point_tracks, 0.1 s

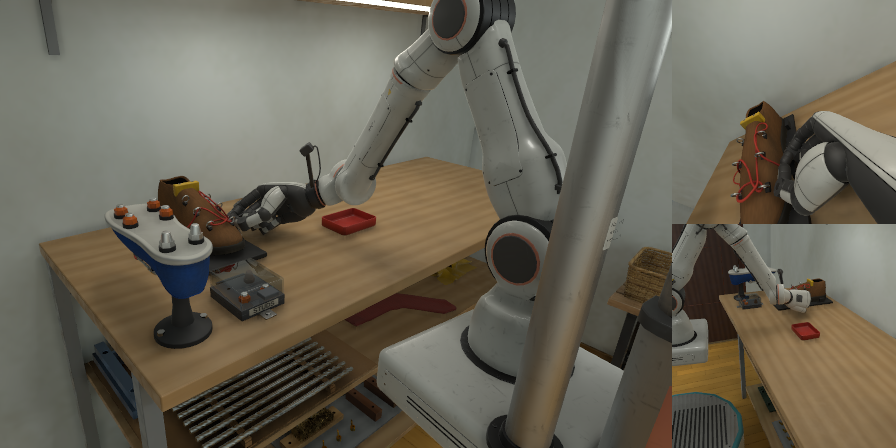R -237 2 1027, -79 55 -27, -46 -25 85, 0, tips 24 60 155, 26 77 157, 10 64 89, -14 61 80, -31 59 73. Base. Camera 445, 4 -93 -37
0: (273.3, 195.0, 1.059)
1: (230.4, 224.9, 1.018)
2: (228.1, 222.7, 1.035)
3: (0.024, 0.060, 0.155)
4: (0.026, 0.077, 0.157)
5: (0.010, 0.064, 0.089)
6: (-0.014, 0.061, 0.080)
7: (-0.031, 0.059, 0.073)
base: (0.000, 0.000, 0.000)

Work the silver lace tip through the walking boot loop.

0: (272.2, 196.0, 1.056)
1: (229.4, 226.3, 1.015)
2: (227.0, 224.1, 1.032)
3: (0.025, 0.065, 0.152)
4: (0.027, 0.070, 0.154)
6: (-0.014, 0.060, 0.080)
7: (-0.030, 0.059, 0.072)
